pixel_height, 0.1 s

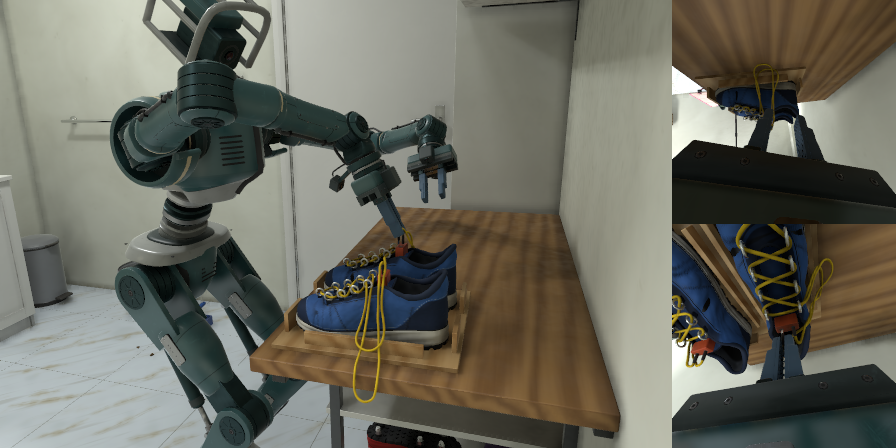R 111 277 948, 43 88 -18, 40 0 92, 4. L 216 257 1156, -10 63 -77, 87 -31 -37, 30. Base. Camera 435, -1 27 96, 100 3 0

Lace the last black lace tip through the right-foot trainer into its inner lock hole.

R398230156500500500496 L432194178500500500500 B500500500
